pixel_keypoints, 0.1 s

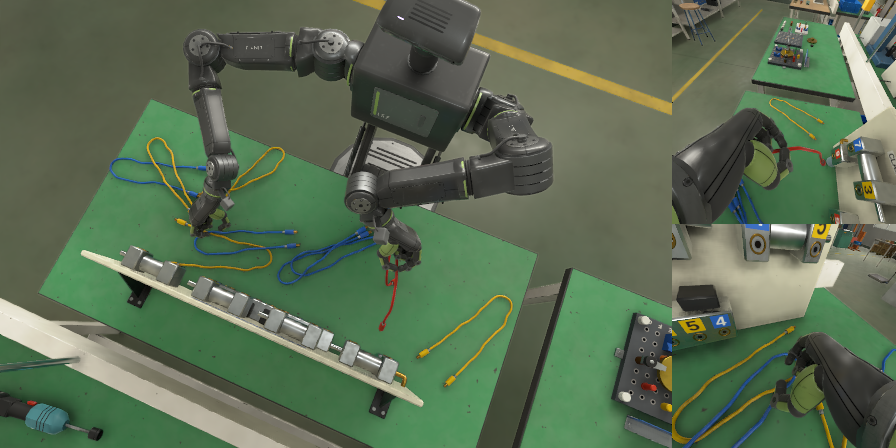R -342 26 1229, 18 60 78, -92 39 -9, 14, tips 17 27 106, 17 68 107, 6 43 74, -10 41 66, -21 39 59. L 134 104 964, -11 79 60, -98 0 -19, 0, tips 18 -40 107, 19 -54 109, 6 -45 63, -10 -43 56, -22 -42 50. Base. Camera 2110, 0 -24 -97

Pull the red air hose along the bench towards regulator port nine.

R361472500384509499376514500t500500500i500501500m500500500r500500500l500500500 L574496536558557535567557534t501487491i503513491m500499499r500500499l500500500 B500500500
